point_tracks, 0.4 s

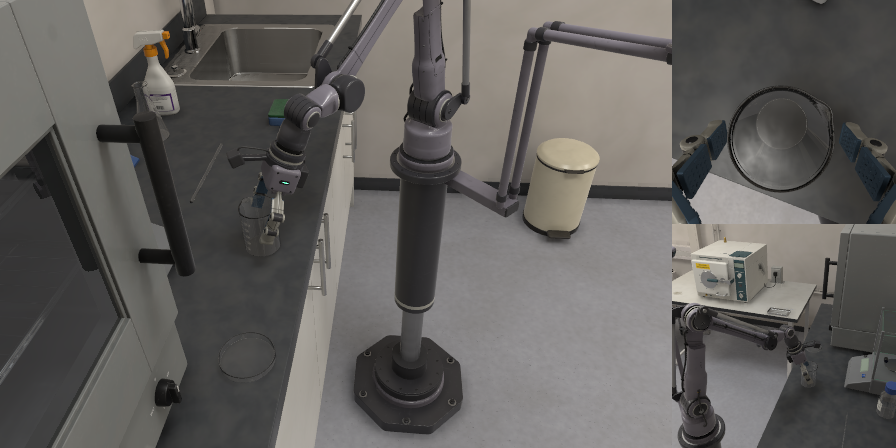R -143 0 1042, -36 79 49, -26 -60 76, 106. Camera 695, -3 -78 -62
0: (279.4, 169.9, 0.983)
1: (264.6, 244.0, 0.994)
2: (254.5, 204.1, 1.090)

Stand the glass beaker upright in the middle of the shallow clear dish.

0: (279.7, 169.8, 0.983)
1: (263.2, 237.1, 1.009)
2: (256.3, 209.9, 1.075)
